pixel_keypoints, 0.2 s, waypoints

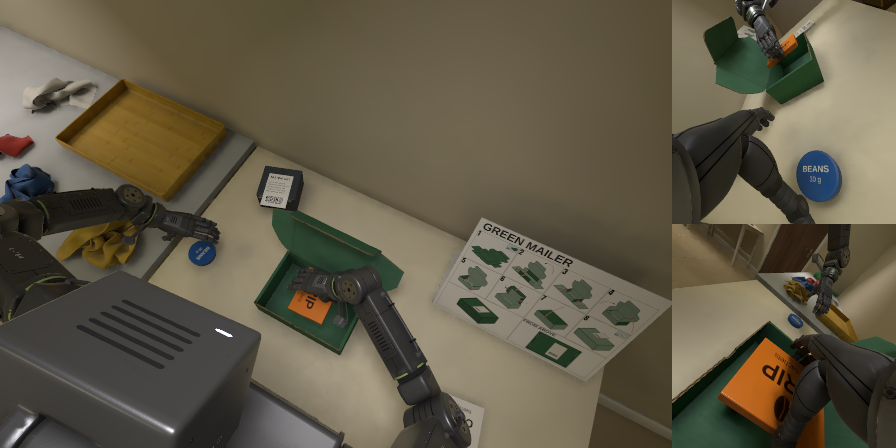R -59 186 946, -10 51 86, -90 -41 13, 81, tips -6 -14 97, 17 104 96, 3 88 103, -12 88 101, -24 100 75. L -393 47 1025, 3 46 89, -100 -4 6, 81, tips 13 31 89, 18 -110 90, 3 -110 91, -11 -111 88, -26 -105 69. Base. Camera 1036, 1 -46 -89

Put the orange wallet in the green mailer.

R477579503491618504457595502t499512503m500493501r501491501l500500500 L338493499t500500500i500500501m500500500r500501500l500500500 B500500500
